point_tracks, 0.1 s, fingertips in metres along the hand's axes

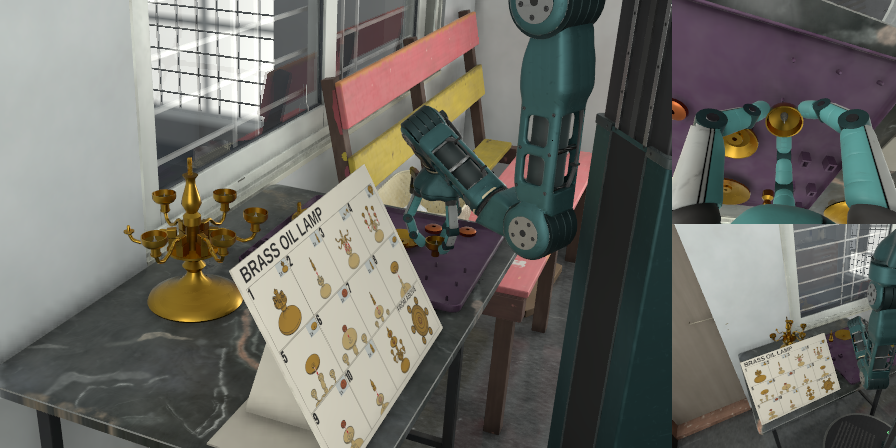R 187 31 1598, -3 92 40, -63 29 -72, 36, tips 0 -27 152, 23 13 152, -23 13 152. Base. Camera 718, 3 -92 -40
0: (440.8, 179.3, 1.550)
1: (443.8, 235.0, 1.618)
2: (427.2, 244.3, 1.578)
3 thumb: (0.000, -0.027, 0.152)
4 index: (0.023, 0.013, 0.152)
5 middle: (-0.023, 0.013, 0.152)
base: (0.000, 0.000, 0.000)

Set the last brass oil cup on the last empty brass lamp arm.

0: (428.5, 160.0, 1.516)
1: (424.7, 216.9, 1.585)
2: (414.5, 224.6, 1.553)
3 thumb: (0.000, -0.019, 0.149)
4 index: (0.015, 0.008, 0.149)
5 middle: (-0.013, 0.007, 0.148)
